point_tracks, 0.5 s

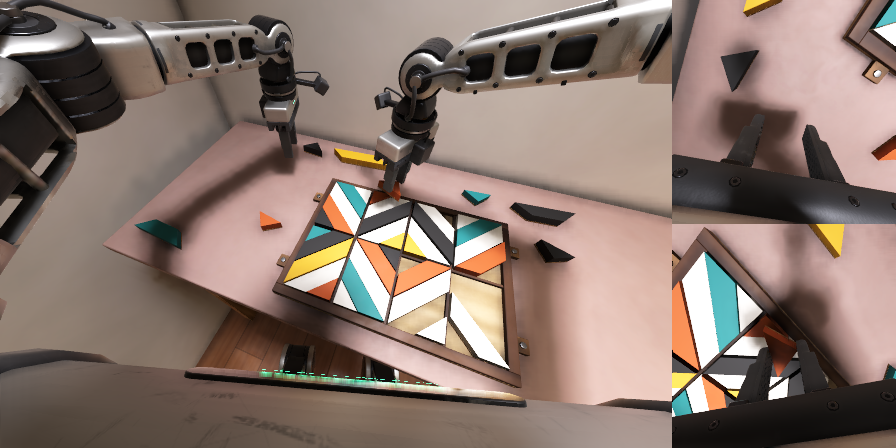R 125 -91 478, 0 57 82, 76 -54 37, 29. L -113 -194 556, 0 58 81, -7 81 -58, 45. Base. Head 4 55. Camera 415, 0 -57 -82
0: (408.8, 128.6, 0.380)
1: (386.0, 185.8, 0.469)
2: (401.2, 175.1, 0.487)
10: (279.9, 94.0, 0.458)
11: (287.1, 153.0, 0.537)
12: (292.0, 137.0, 0.575)
base: (0.000, 0.000, 0.000)
head: (0.070, 0.959)

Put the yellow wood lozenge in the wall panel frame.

0: (408.9, 128.5, 0.380)
1: (390.7, 182.4, 0.474)
2: (396.9, 178.1, 0.482)
10: (284.0, 96.3, 0.475)
11: (291.3, 153.1, 0.555)
12: (294.1, 137.4, 0.592)
head: (0.069, 0.958)
